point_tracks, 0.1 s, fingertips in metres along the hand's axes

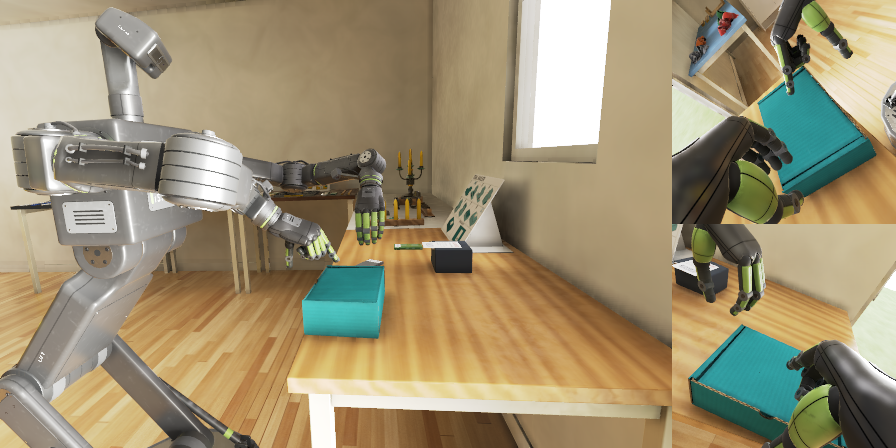R -55 86 817, 22 86 46, 97 -14 -21, 70, tips 15 -12 123, 15 102 125, 6 43 76, -10 40 67, -22 39 62. L 76 38 930, 4 98 18, 19 -19 96, 31, tips 15 -24 124, 21 -70 125, 4 -70 125, -13 -71 121, -27 -73 109. Base. Camera 360, -4 -98 -18
0: (297.8, 215.1, 0.761)
1: (293.7, 261.7, 0.826)
2: (330.2, 257.2, 0.808)
3 thumb: (0.015, -0.012, 0.123)
4 index: (0.015, 0.102, 0.125)
5 middle: (0.006, 0.043, 0.076)
6 ring: (-0.010, 0.040, 0.067)
7 little: (-0.022, 0.039, 0.062)
10: (362.1, 192.3, 0.908)
11: (364.4, 235.0, 0.954)
12: (362.3, 239.3, 0.905)
13 thumb: (0.015, -0.024, 0.124)
14 index: (0.021, -0.070, 0.125)
15 middle: (0.004, -0.070, 0.125)
16 ring: (-0.013, -0.071, 0.121)
17 little: (-0.027, -0.073, 0.109)
base: (0.000, 0.000, 0.000)

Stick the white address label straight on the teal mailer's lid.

0: (297.8, 215.1, 0.761)
1: (293.4, 261.7, 0.827)
2: (330.5, 257.1, 0.807)
4 index: (0.015, 0.105, 0.124)
5 middle: (0.006, 0.043, 0.075)
6 ring: (-0.010, 0.041, 0.067)
7 little: (-0.022, 0.039, 0.061)
10: (362.2, 192.3, 0.908)
11: (364.4, 235.0, 0.954)
12: (362.4, 239.3, 0.905)
14 index: (0.021, -0.069, 0.125)
17 little: (-0.027, -0.072, 0.109)
